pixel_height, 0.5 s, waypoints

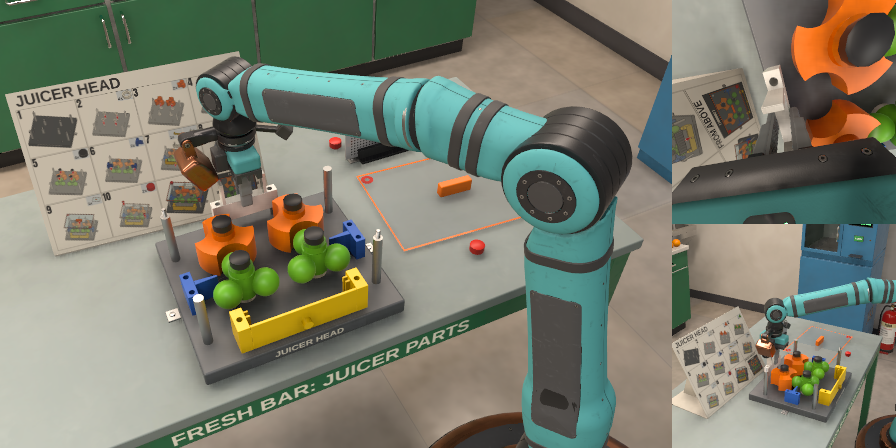R -178 788 924, 0 100 0, 41 0 -91, 17. Base. Camera 884, -1 68 73, 100 1 0

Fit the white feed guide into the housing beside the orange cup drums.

R244194094500500500483 B500500500
